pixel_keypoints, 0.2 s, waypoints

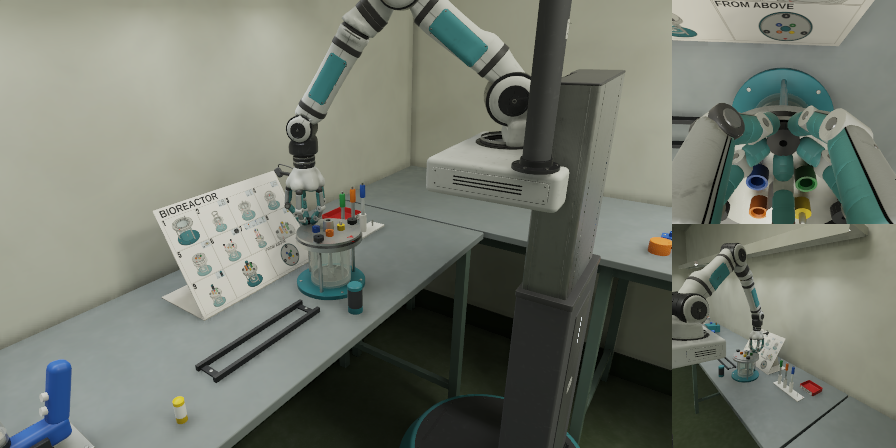R -79 -17 1344, 3 93 38, 100 -3 -3, 22, tips 0 -20 147, 18 -5 147, 11 15 146, -12 15 147, -18 -7 146. Base. Camera 673, -4 -92 -38

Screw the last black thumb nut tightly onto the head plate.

R468427498461489496479487500t500500500i499499499m500500499r501500500l500501500 B500500500
